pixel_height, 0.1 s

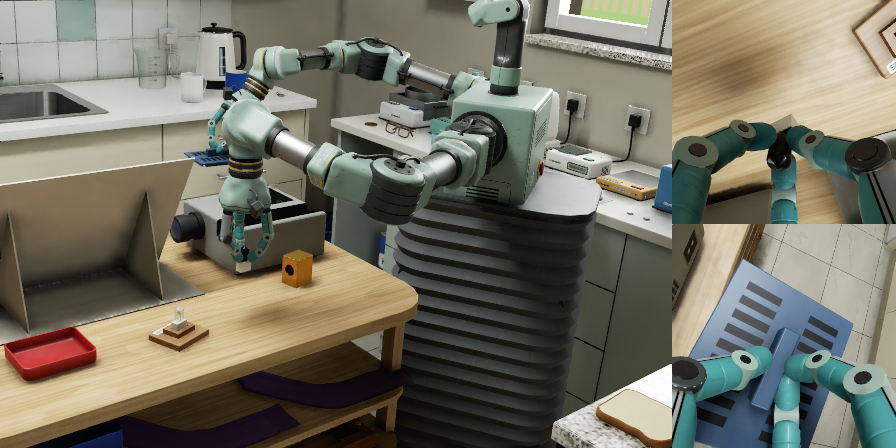R -248 531 1924, -49 82 -29, -50 0 86, 7, tips 0 -18 145, 6 5 144, -6 6 143. L -132 581 1399, 0 100 0, -67 0 -75, 10, tips 0 11 147, 13 -7 146, -12 -7 146. Base. Camera 703, 2 35 94, 100 -6 0

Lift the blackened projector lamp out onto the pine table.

R217146172500500500514t500534476i487475483m510476486 L242282062500500500490t500489495i487509492m512507493 B500500500
